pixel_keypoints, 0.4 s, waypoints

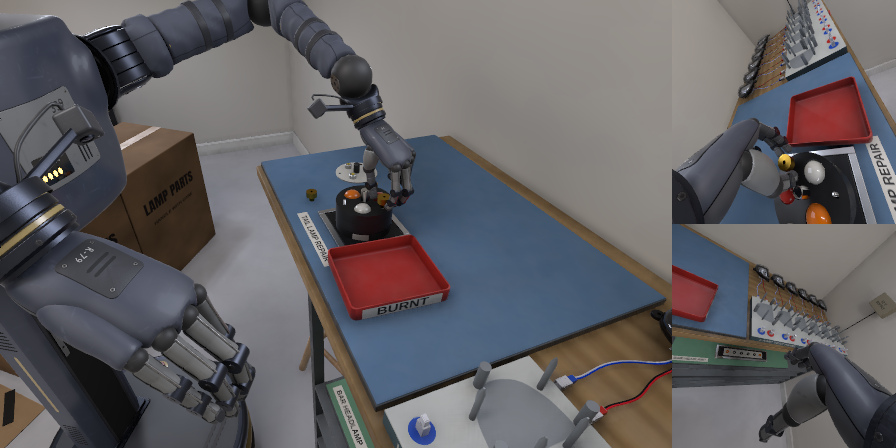R -135 117 328, -1 81 59, 98 11 -14, 96, tips 15 -12 123, 21 106 124, 4 106 125, -13 107 122, -28 104 102. L 88 -50 732, -1 80 59, -71 -43 56, 27, tips 15 -26 124, 24 -68 126, 7 -68 125, -10 -41 66, -22 -39 59. Base. Camera 497, 1 -81 -59

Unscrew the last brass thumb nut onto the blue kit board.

R298544500 L553370502542448511550470490t500500500i500500500m500500500r500500500l500500500
